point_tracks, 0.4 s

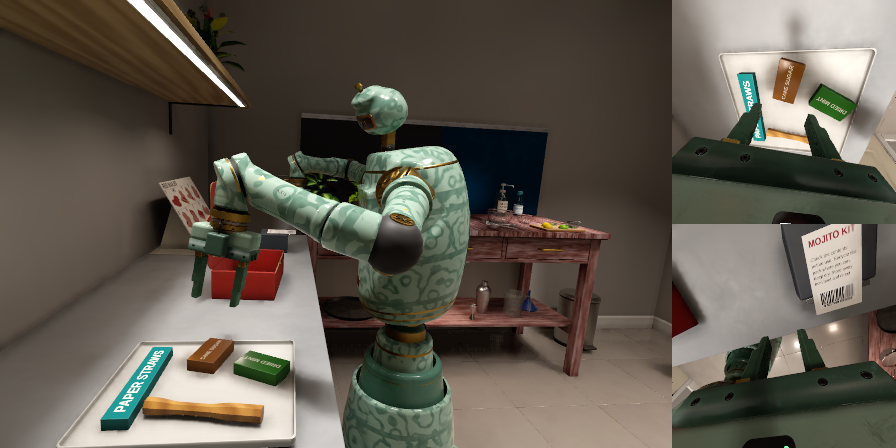R -153 -22 1467, -7 99 16, -3 -16 99, 37. L -212 125 677, -20 98 8, 97 21 -12, 61. Base. Camera 384, 5 -98 -17
0: (296.6, 185.9, 1.448)
1: (294.5, 218.4, 1.439)
2: (295.6, 216.2, 1.495)
10: (227.1, 227.5, 0.668)
11: (236.6, 299.0, 0.672)
12: (193.9, 288.5, 0.682)
base: (0.000, 0.000, 0.000)

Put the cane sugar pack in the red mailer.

10: (222.9, 235.2, 0.670)
11: (235.1, 305.7, 0.677)
12: (192.5, 296.5, 0.687)
